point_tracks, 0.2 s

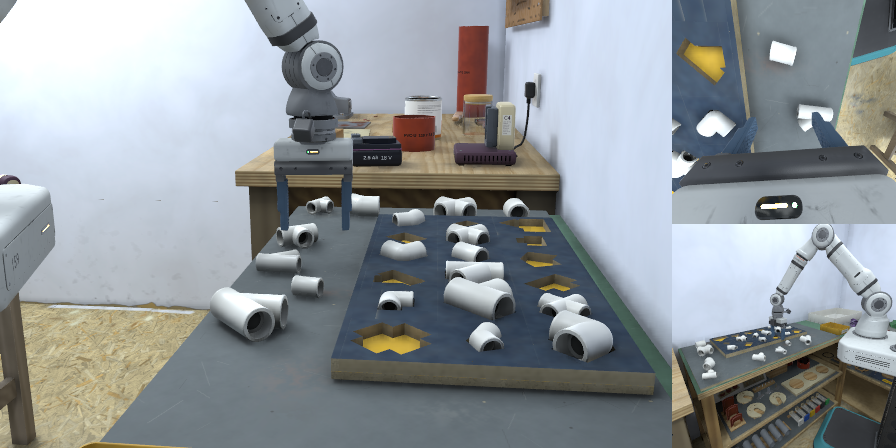R -31 -4 1071, 1 97 24, -100 0 3, 78. Base. Camera 349, -1 -97 -24
0: (312.7, 139.1, 1.042)
1: (347.6, 220.2, 1.070)
2: (280.9, 220.5, 1.073)
base: (0.000, 0.000, 0.000)

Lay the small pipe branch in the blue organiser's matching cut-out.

0: (284.3, 141.0, 1.057)
1: (318.5, 222.5, 1.076)
2: (255.0, 219.9, 1.096)
